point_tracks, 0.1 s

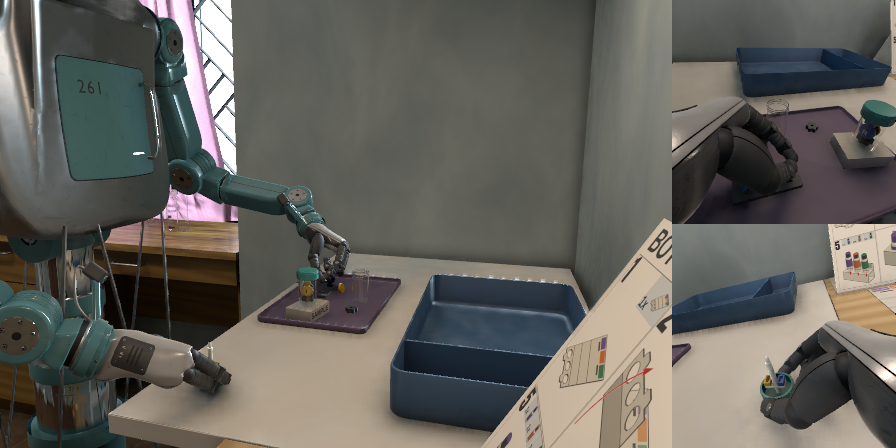R -164 194 673, 41 45 79, 87 9 -49, 17, tips 15 24 124, 15 69 124, 6 44 69. L -26 111 1052, -20 81 -55, -96 -5 27, 0, tips 14 -42 121, 20 -50 122, 6 -43 69. Base. Camera 326, 0 -99 -17
0: (143.6, 349.0, 0.578)
1: (197.8, 369.6, 0.683)
2: (219.3, 376.2, 0.664)
3: (0.015, 0.024, 0.124)
4: (0.015, 0.069, 0.124)
5: (0.006, 0.044, 0.069)
10: (333.8, 229.2, 1.118)
11: (317.4, 277.4, 1.055)
12: (326.8, 278.2, 1.049)
13: (0.014, -0.042, 0.121)
14: (0.020, -0.050, 0.122)
15: (0.006, -0.043, 0.069)
base: (0.000, 0.000, 0.000)

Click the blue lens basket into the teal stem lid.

0: (154.9, 333.4, 0.602)
1: (209.2, 356.7, 0.703)
2: (222.0, 360.3, 0.692)
3: (0.017, 0.042, 0.119)
4: (0.017, 0.052, 0.120)
5: (0.006, 0.044, 0.066)
10: (331.2, 222.9, 1.114)
11: (314.1, 270.7, 1.051)
12: (324.5, 271.5, 1.045)
13: (0.015, -0.032, 0.125)
14: (0.016, -0.062, 0.126)
15: (0.006, -0.043, 0.074)
